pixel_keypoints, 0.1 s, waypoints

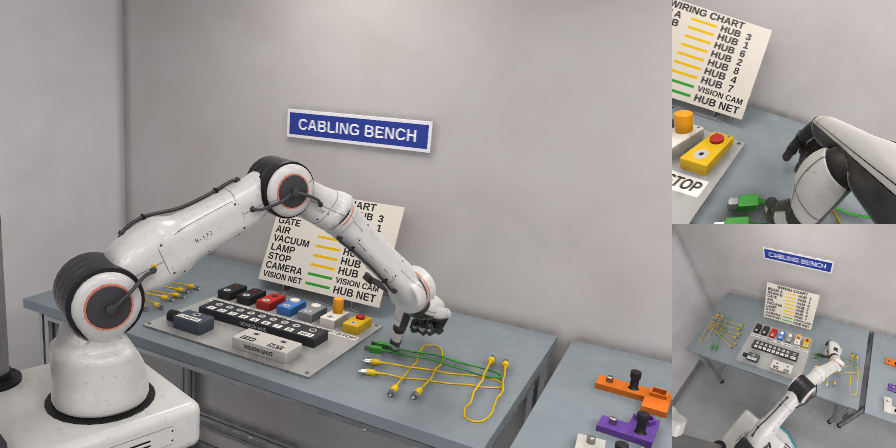R 178 284 1666, -19 79 58, 60 -37 71, 45, tips 22 21 175, 22 112 176, 9 62 106, -14 57 94, -30 55 84. Base. Camera 671, 6 -97 -22

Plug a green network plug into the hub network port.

R579612509562671511573654507t498501500i500500500m500500500r500500500l499500502
